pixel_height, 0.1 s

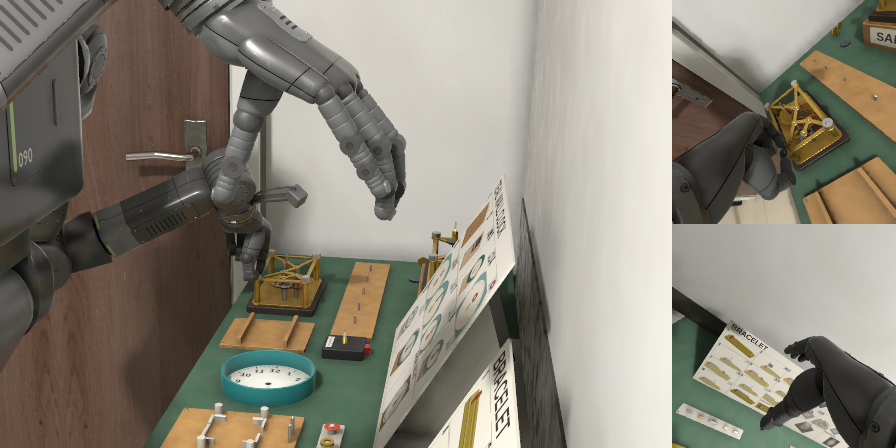R -19 187 713, 0 100 0, 99 0 -13, 96, tips 15 -12 123, 21 106 124, 4 106 125, -13 107 122, -28 104 102. L -120 566 1590, 0 100 1, -17 1 -99, 8, tips 17 -31 106, 18 -63 108, 6 -43 74, -10 -40 66, -22 -39 60. Base. Camera 621, 1 28 96, 100 -2 0

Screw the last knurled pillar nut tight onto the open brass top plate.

R303190434t500500500 L255278055500500500499t500498500i500503500m500500500l500500500 B500500500
